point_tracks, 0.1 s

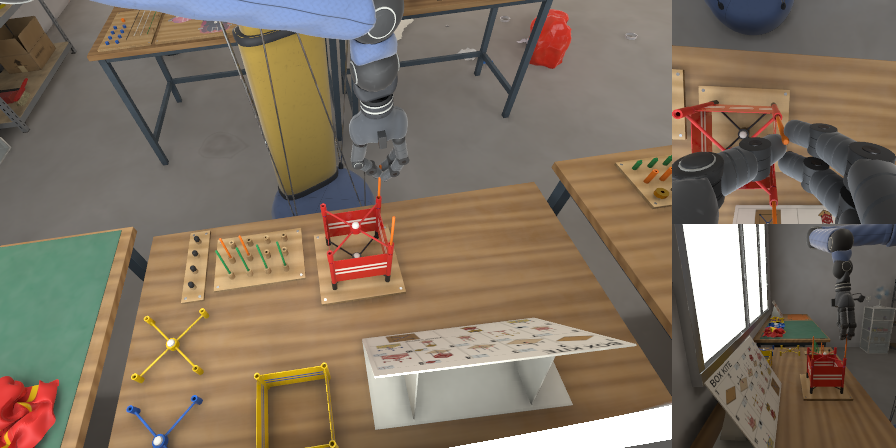R 100 -121 802, 14 50 85, 98 -19 -6, 0, tips 0 -9 176, 15 9 178, -15 6 176. Base. Camera 869, -7 -60 -80
0: (377.4, 129.8, 0.700)
1: (375.4, 169.5, 0.803)
2: (384.2, 167.8, 0.802)
3: (0.000, -0.009, 0.176)
4: (0.015, 0.009, 0.178)
5: (-0.015, 0.006, 0.176)
base: (0.000, 0.000, 0.000)

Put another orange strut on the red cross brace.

0: (377.2, 132.1, 0.704)
1: (375.3, 171.3, 0.807)
2: (384.1, 169.6, 0.806)
3: (0.000, -0.006, 0.175)
4: (0.015, 0.002, 0.175)
5: (-0.015, 0.005, 0.176)
